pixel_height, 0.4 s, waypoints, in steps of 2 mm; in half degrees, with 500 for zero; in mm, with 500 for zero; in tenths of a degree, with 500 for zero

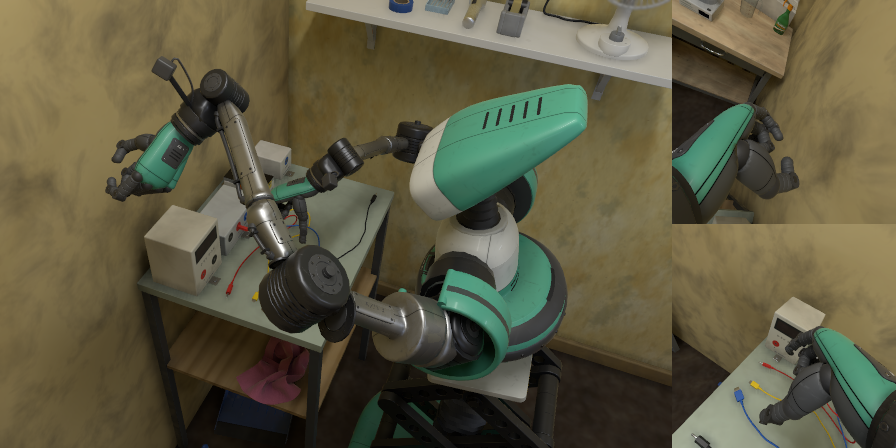R -68 917 958, -15 93 -33, -98 -11 15, 61, tips 15 -6 124, 16 98 125, 6 43 75, -10 40 66, -21 39 60. L -318 607 755, -86 46 24, 5 -39 92, 14, tips 17 -27 107, 17 -67 108, 6 -44 74, -10 -40 66, -22 -39 60. Base. Camera 1901, 4 68 73, 100 -6 0

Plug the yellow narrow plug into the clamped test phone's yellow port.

R261265447519510488473t500519485i501479482m500500500r500500500l500500500 L109171647500500500501t499500500i500500500m500500500l501500500 B500500500
